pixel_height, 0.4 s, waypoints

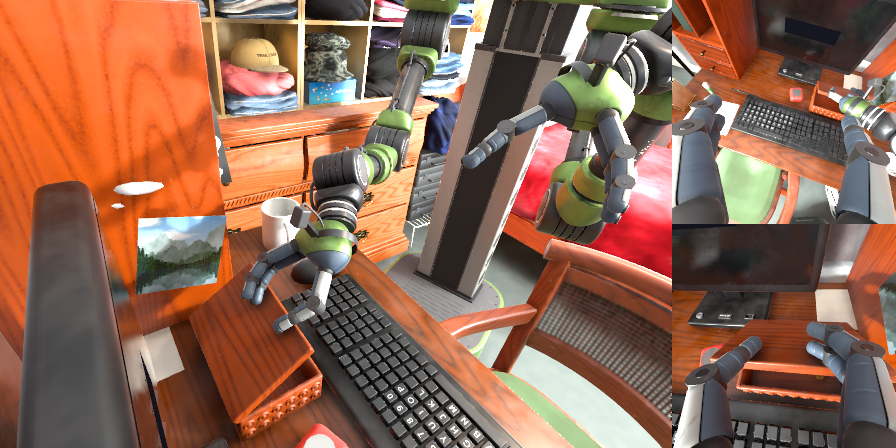R -67 371 341, -63 54 -57, -67 -1 74, 50, tips 0 -34 146, 12 33 147, -12 33 147. L 233 158 349, -52 62 -59, -75 0 67, 126, tips 0 75 145, 12 -74 147, -12 -74 147. Camera 510, 4 56 83, 100 -7 0

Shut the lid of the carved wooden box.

R283318101502500497501t500500500i500500500m500500500 L537177352500500500500
